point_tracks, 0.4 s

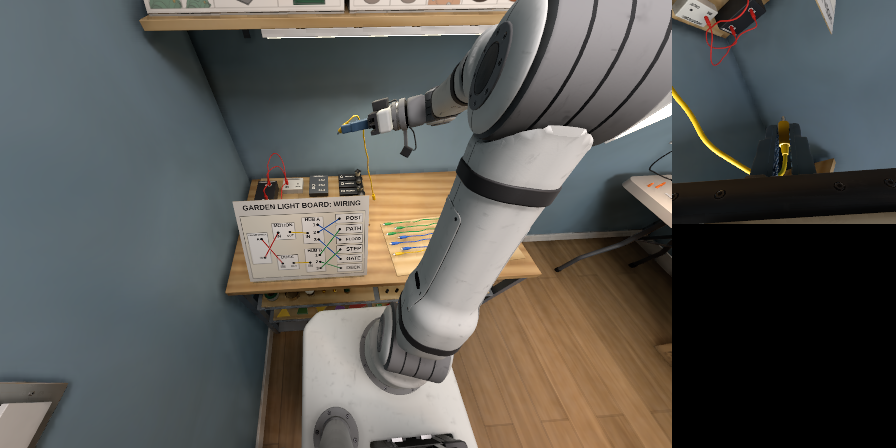R 30 -254 594, -91 4 42, -34 52 -78, 11. Base. Camera 772, 0 -59 -80
0: (392.2, 116.3, 0.544)
1: (348.0, 126.0, 0.606)
2: (344.5, 128.2, 0.582)
base: (0.000, 0.000, 0.000)

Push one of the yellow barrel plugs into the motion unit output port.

0: (391.8, 117.5, 0.546)
1: (347.3, 127.5, 0.605)
2: (345.0, 128.9, 0.589)
